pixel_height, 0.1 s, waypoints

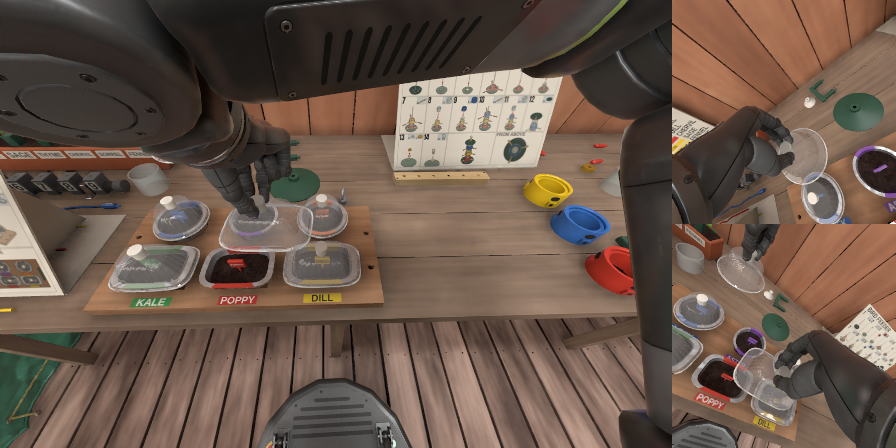R -104 208 205, 1 100 0, -1 0 100, 9, tips 15 35 124, 23 57 125, 6 61 124, -11 43 56, -22 42 51. L -270 170 363, 0 100 1, 3 1 -100, 10, tips 15 -34 124, 24 -58 125, 7 -59 125, -10 -43 56, -22 -42 51. Base. Camera 395, 1 77 63, 100 -1 0

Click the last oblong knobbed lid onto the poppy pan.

R213227154501506501491t501520493i499493497m499487494r501499499l501500500 L166115224500500500490t502480493i498512495m500508497r501501500l501501500 B500501500
